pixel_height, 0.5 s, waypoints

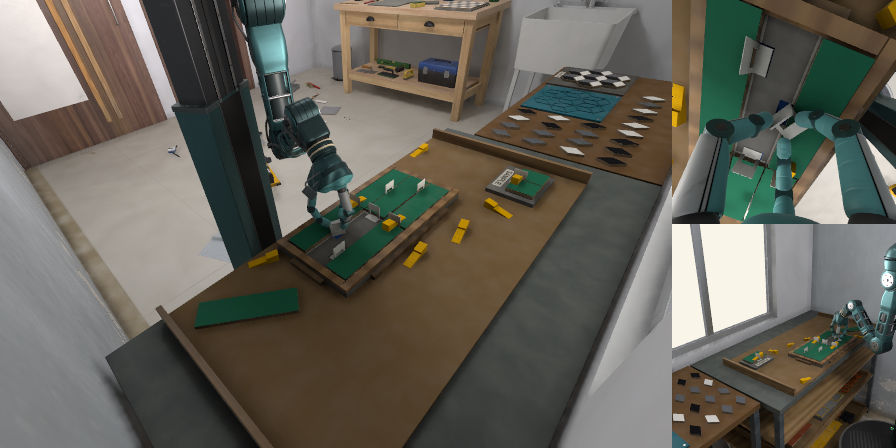R -31 501 619, 8 99 -12, -58 14 80, 32, tips 0 -24 153, 21 12 152, -21 12 152. Base. Camera 563, -4 64 77, 100 7 0

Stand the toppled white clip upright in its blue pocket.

R336218061500500500484t500509500i493495500m507495500 B500500500
